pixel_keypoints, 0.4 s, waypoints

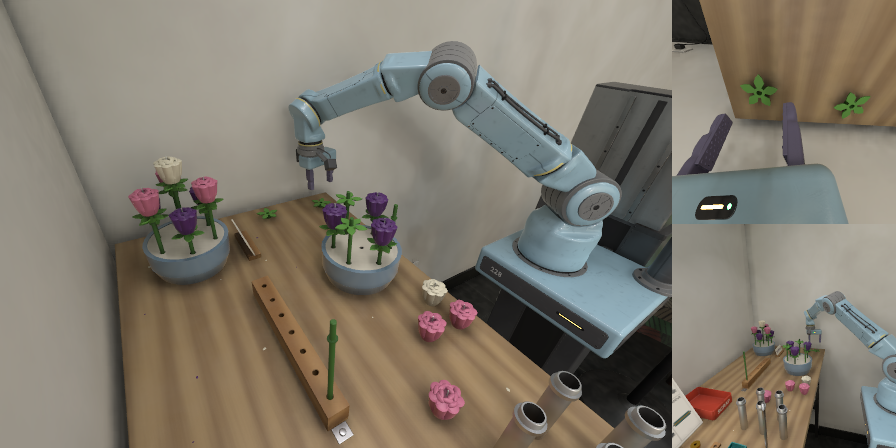R -65 -108 887, 1 86 51, -67 38 -63, 63. Base. Camera 482, 3 -84 -54

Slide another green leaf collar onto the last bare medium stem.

R475412560486463555465478559 B500500500
